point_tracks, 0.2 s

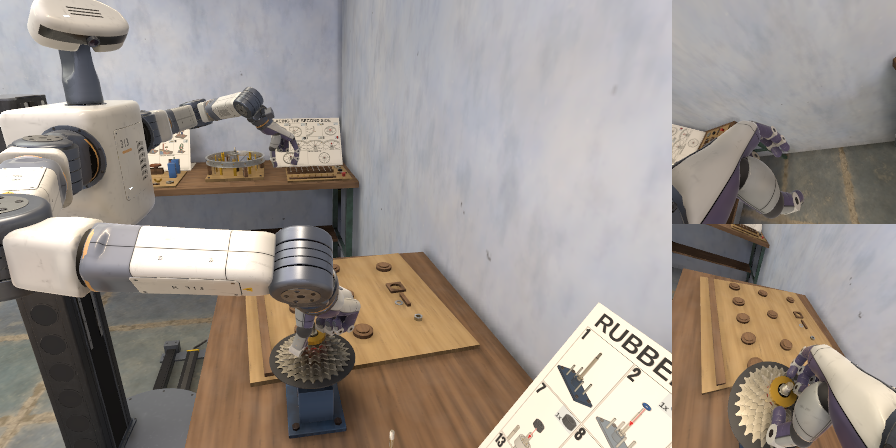R -37 178 618, -18 88 45, 47 -32 82, 26, tips 16 18 107, 16 76 108, 6 43 74, -10 40 66, -21 39 59. L -172 -207 1329, 1 93 36, -81 22 -54, 55, tips 15 -12 124, 24 -82 125, 7 -82 125, -10 -40 66, -21 -39 59. Base. Camera 526, 0 -93 -36
0: (324.6, 274.5, 0.564)
1: (303.5, 346.3, 0.599)
2: (318.9, 329.8, 0.636)
3: (0.016, 0.018, 0.107)
4: (0.016, 0.076, 0.108)
5: (0.006, 0.043, 0.074)
6: (-0.010, 0.040, 0.066)
7: (-0.021, 0.039, 0.059)
10: (281.5, 124.3, 1.286)
11: (273.6, 162.5, 1.308)
12: (293.4, 159.5, 1.349)
13: (0.015, -0.012, 0.124)
14: (0.024, -0.082, 0.125)
15: (0.007, -0.082, 0.125)
16: (-0.010, -0.040, 0.066)
17: (-0.021, -0.039, 0.059)
base: (0.000, 0.000, 0.000)

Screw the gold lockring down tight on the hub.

0: (326.4, 270.2, 0.577)
1: (310.6, 347.2, 0.597)
2: (311.6, 328.5, 0.640)
4: (0.016, 0.075, 0.108)
5: (0.006, 0.044, 0.073)
10: (281.7, 124.3, 1.286)
11: (273.7, 162.5, 1.309)
12: (293.7, 159.5, 1.350)
17: (-0.021, -0.040, 0.059)
